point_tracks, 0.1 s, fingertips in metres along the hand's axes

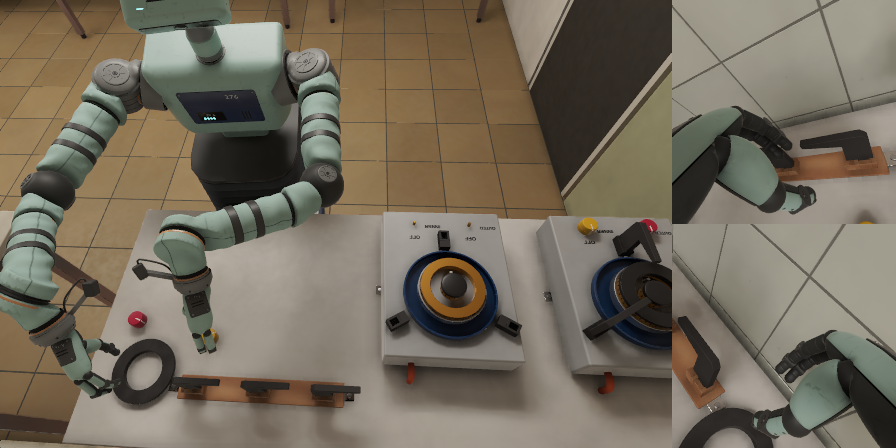R -409 264 706, 27 44 85, 26 82 -51, 43, tips 13 12 105, 18 67 106, 3 67 105. L -258 211 733, -18 60 78, -46 -75 48, 42, tips 13 -12 105, 18 -67 106, 3 -66 105. Base. Camera 1673, -4 -52 -85
0: (54.2, 356.7, 0.604)
1: (113.2, 349.5, 0.722)
2: (112.1, 383.8, 0.691)
3 thumb: (0.013, 0.012, 0.105)
4 index: (0.018, 0.067, 0.106)
5 middle: (0.003, 0.067, 0.105)
10: (193.1, 306.0, 0.640)
11: (195.3, 319.3, 0.748)
12: (204.7, 348.2, 0.718)
13 thumb: (0.013, -0.012, 0.105)
14 index: (0.018, -0.067, 0.106)
15 middle: (0.003, -0.066, 0.105)
base: (0.000, 0.000, 0.000)

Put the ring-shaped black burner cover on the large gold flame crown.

0: (55.2, 356.2, 0.604)
1: (113.9, 349.1, 0.722)
2: (112.8, 383.6, 0.690)
10: (194.1, 305.6, 0.640)
11: (196.1, 319.1, 0.748)
12: (205.4, 347.7, 0.718)
13 thumb: (0.013, -0.013, 0.105)
14 index: (0.018, -0.066, 0.106)
15 middle: (0.003, -0.067, 0.105)
base: (0.009, -0.037, -0.045)
